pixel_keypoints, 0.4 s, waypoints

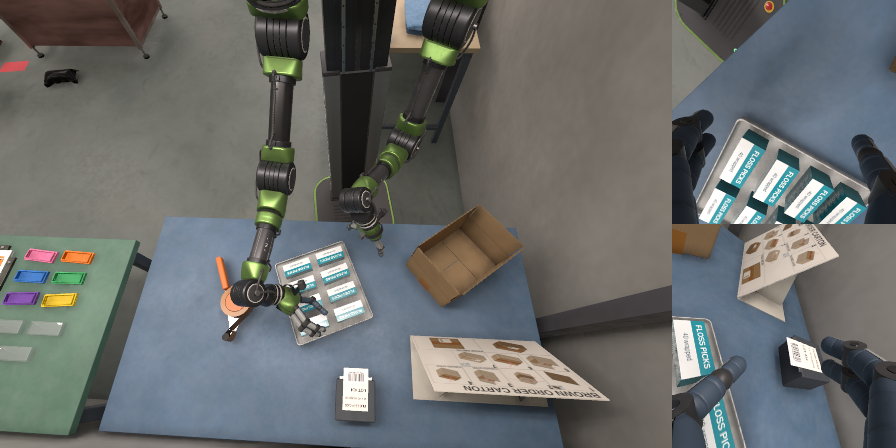R -45 288 908, 81 57 11, -12 35 -93, 68, tips 0 -44 146, 12 42 147, -12 42 147. L 106 54 1072, -1 34 94, 70 67 -24, 126, tips 0 72 145, 12 -71 147, -12 -71 147. Base. Camera 1910, -3 -42 -91

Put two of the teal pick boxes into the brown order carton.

R451610500486628504481658495i500500500m500500500 L532505500544543500514501500t500500500i500500500m500501500 B520489395
